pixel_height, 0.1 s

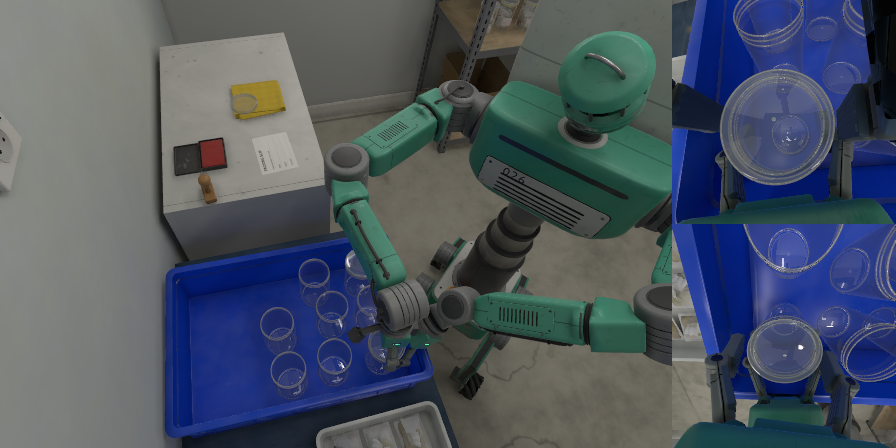R 135 907 294, 0 100 -1, -6 1 100, 87. L 137 953 296, -63 76 -19, -29 0 96, 71. Base. Camera 1044, 2 83 56, 100 -2 0

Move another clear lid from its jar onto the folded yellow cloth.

R386343137500500500479 L384349090500500500485 B500500500
